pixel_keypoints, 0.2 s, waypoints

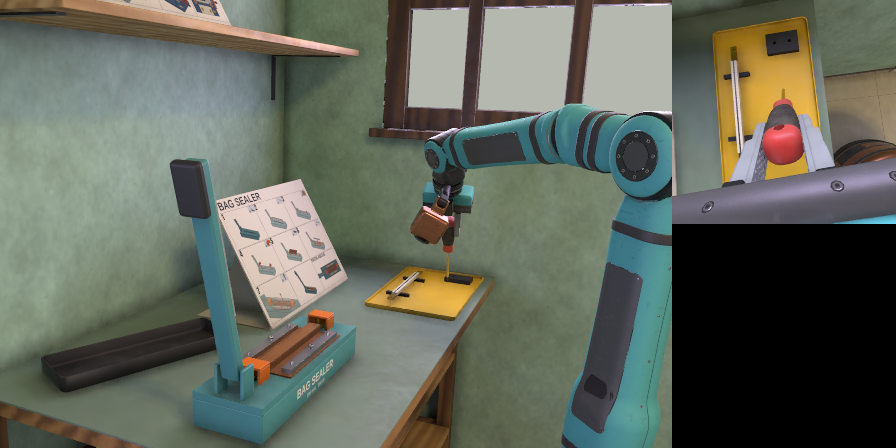R 271 14 1514, 11 77 62, 95 10 -29, 31. Camera 1305, 3 -98 -21

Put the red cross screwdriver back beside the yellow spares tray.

R609449522604505522621508522
